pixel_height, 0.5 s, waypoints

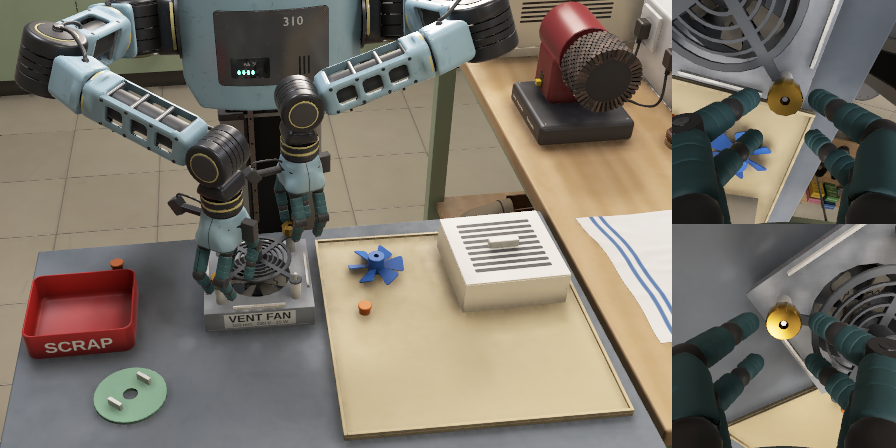R -157 883 1019, 0 100 0, 44 0 90, 36, tips 19 -26 131, 19 26 131, -19 25 131, -19 -25 131. L -54 885 1162, -1 100 0, -38 0 93, 35, tips 18 25 131, 19 -26 131, -19 -26 131, -19 25 131. Base. Camera 977, 0 61 79, 100 0 0

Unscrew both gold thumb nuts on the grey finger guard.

R215282094500640500490t500505500i500495500m500495500r500504500 L297229092500640499490t500495500i500505500m500505500r500495500 B500500500
